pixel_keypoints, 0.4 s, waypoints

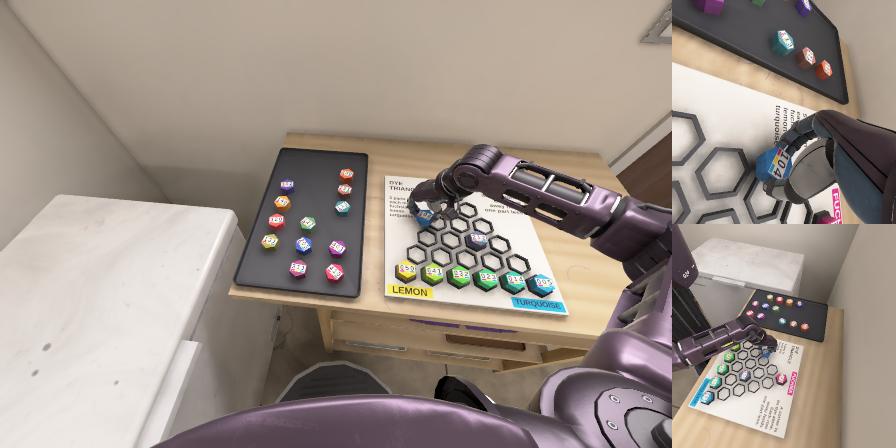R 218 -22 619, 29 59 75, -70 -40 59, 31, tips 12 17 104, 20 61 105, 5 61 105, -8 34 53, -17 33 48. Base. Camera 1386, 0 -57 -82

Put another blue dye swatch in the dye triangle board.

R596421459597482481583472463t501513497i499493499m500494498r500500497l500500497 B500500500
